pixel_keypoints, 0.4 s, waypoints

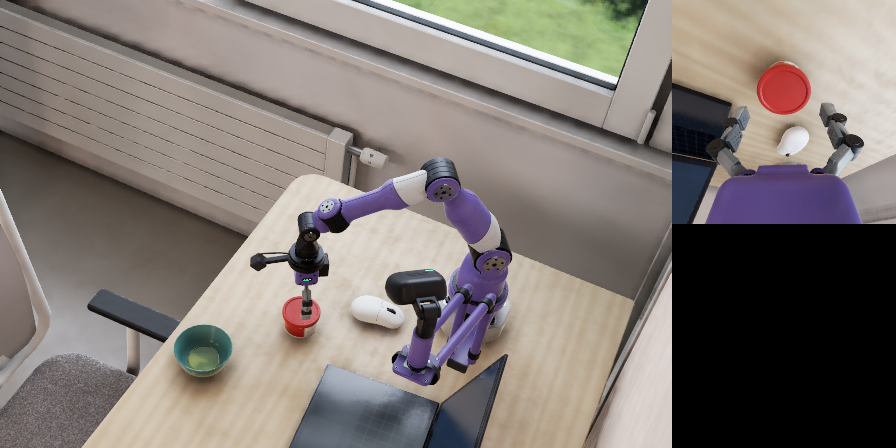R -65 148 1884, -8 69 72, -13 -73 67, 82. Camera 2300, 8 -69 -72

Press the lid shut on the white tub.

R470527482470619482464559483
